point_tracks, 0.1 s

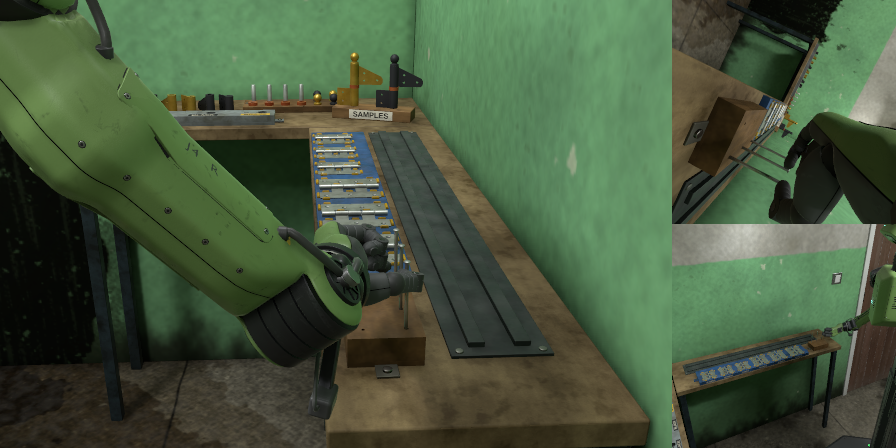R 66 45 703, 79 -1 61, -59 -27 76, 8, tips 17 31 106, 18 64 108, 7 43 74, -10 40 66. Base. Camera 406, 0 -93 -37
0: (302.3, 274.2, 0.631)
1: (410.0, 272.0, 0.693)
2: (391.9, 263.4, 0.714)
3: (0.017, 0.031, 0.106)
4: (0.018, 0.064, 0.108)
5: (0.007, 0.043, 0.074)
6: (-0.010, 0.040, 0.066)
base: (0.000, 0.000, 0.000)

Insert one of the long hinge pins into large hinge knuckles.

0: (310.0, 271.4, 0.637)
1: (417.5, 270.5, 0.698)
2: (399.6, 261.8, 0.719)
3: (0.017, 0.030, 0.107)
5: (0.007, 0.044, 0.073)
6: (-0.010, 0.040, 0.065)
